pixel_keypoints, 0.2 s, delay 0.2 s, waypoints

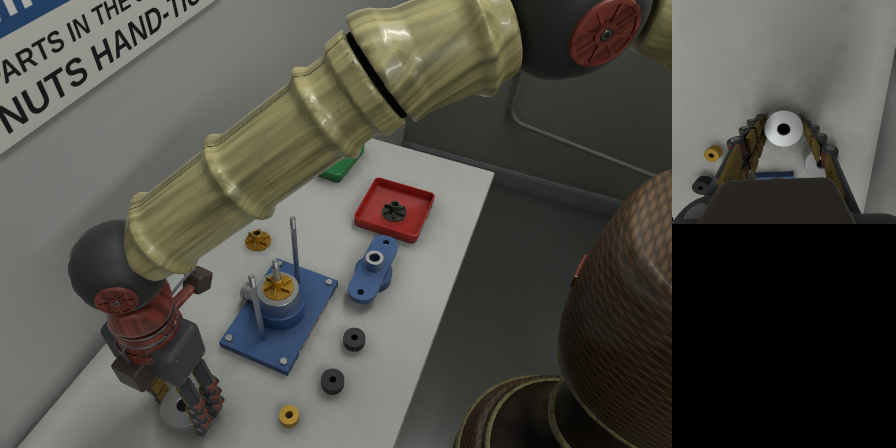R -195 228 665, -1 69 73, -91 -31 28, 58. Camera 670, 0 -68 -73

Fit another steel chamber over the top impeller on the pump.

R311645413362747425312710426
